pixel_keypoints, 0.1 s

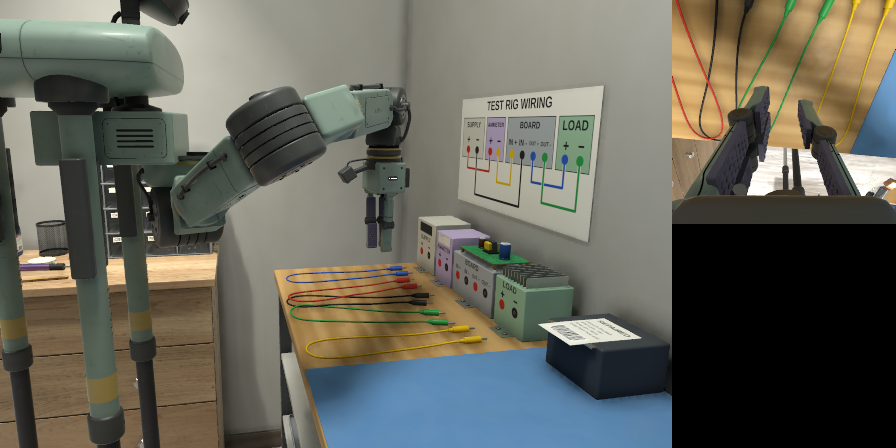R 87 30 961, 0 98 19, 31 18 -93, 26. Base. Camera 1194, 0 -98 -19

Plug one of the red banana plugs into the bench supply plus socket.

R551435552545521551555528553 B500500500
